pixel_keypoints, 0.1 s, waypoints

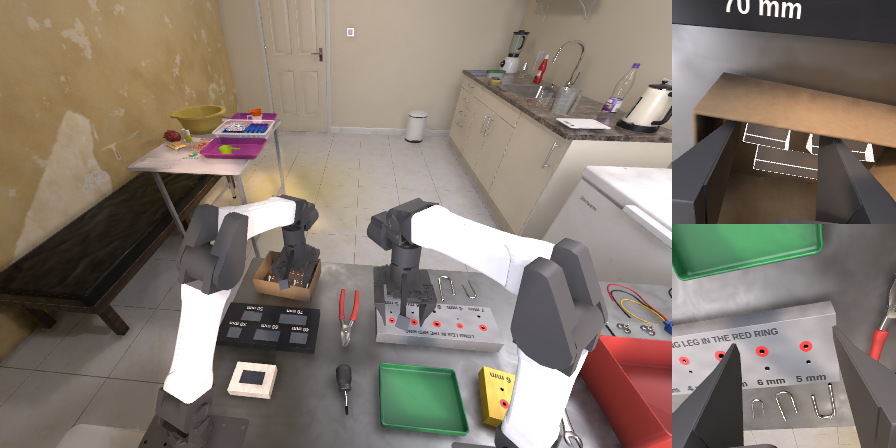R 148 215 596, 7 82 56, -99 1 11, 75. L -122 181 776, -1 79 61, -98 -13 16, 62. Camera 658, 0 -79 -62

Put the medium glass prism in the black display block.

R570587500587644500544642500 L453552509445591509471598509
